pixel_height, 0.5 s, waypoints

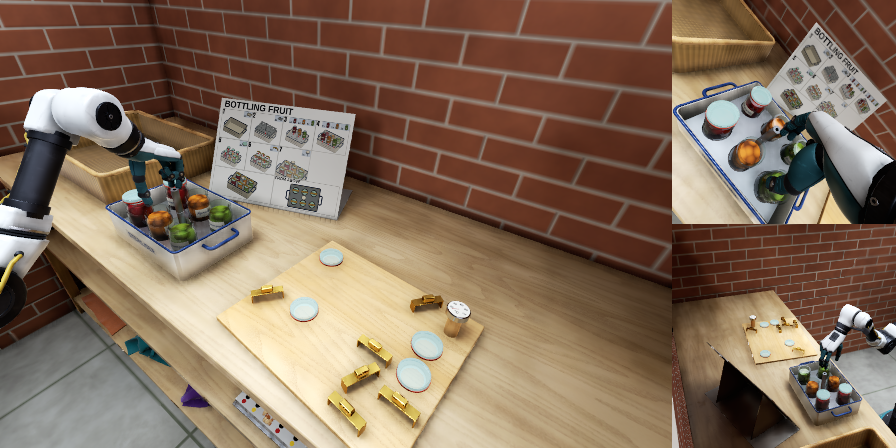R -367 359 634, 0 100 0, 27 0 96, 67, tips 15 6 125, 24 88 126, 6 89 126, -10 40 66, -22 39 59. Base. Camera 525, 2 56 83, 100 -4 0

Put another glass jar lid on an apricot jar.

R229229142500508500501t500500500i500500500m500500500r500500499l500500500 B500500500
